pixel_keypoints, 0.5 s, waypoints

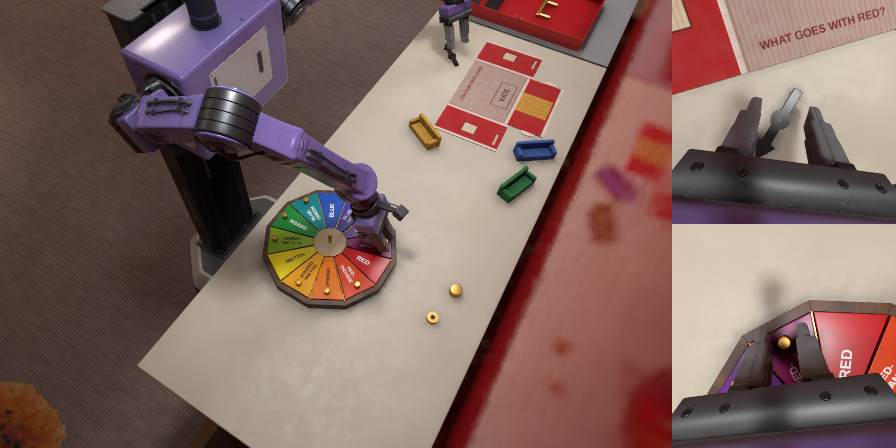R 121 40 1142, 38 61 69, -34 79 -51, 29. L 400 -598 1537, 23 79 57, -83 47 -30, 48. Base. Camera 1029, 0 -54 -84

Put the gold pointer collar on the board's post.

R538474462 L617170500 B500500500
